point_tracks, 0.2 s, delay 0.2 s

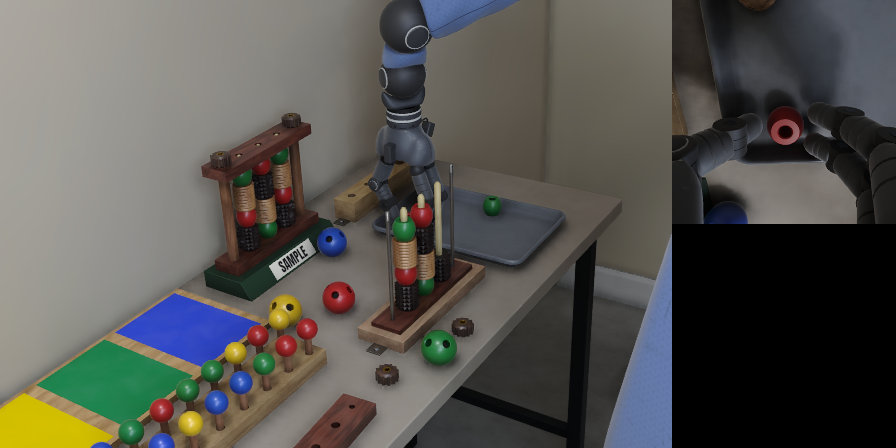R 126 -15 1764, 6 89 46, 76 26 -60, 38, tips 0 -31 177, 15 30 179, -15 30 178. Base. Camera 840, -7 -89 -46
0: (403.9, 153.0, 1.709)
1: (392.7, 210.7, 1.782)
2: (418.9, 219.1, 1.746)
3: (0.000, -0.031, 0.177)
4: (0.015, 0.030, 0.179)
5: (-0.015, 0.030, 0.178)
base: (0.000, 0.000, 0.000)

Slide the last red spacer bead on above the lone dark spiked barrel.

0: (403.9, 153.0, 1.709)
1: (395.5, 211.5, 1.778)
2: (416.1, 218.1, 1.750)
3: (0.000, -0.025, 0.177)
4: (0.015, 0.023, 0.179)
5: (-0.015, 0.023, 0.178)
